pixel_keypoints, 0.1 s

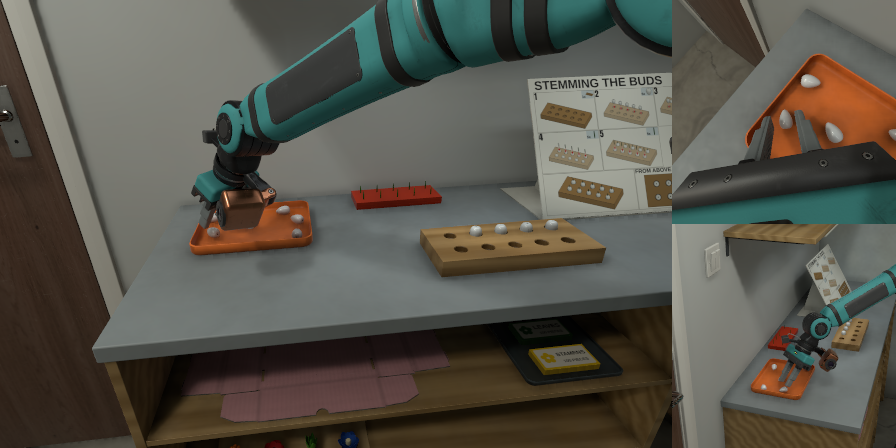R -239 -13 776, -45 62 64, 54 -38 75, 31. Camera 1155, -3 -90 -43

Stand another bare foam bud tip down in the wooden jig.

R396439511369508511389494510
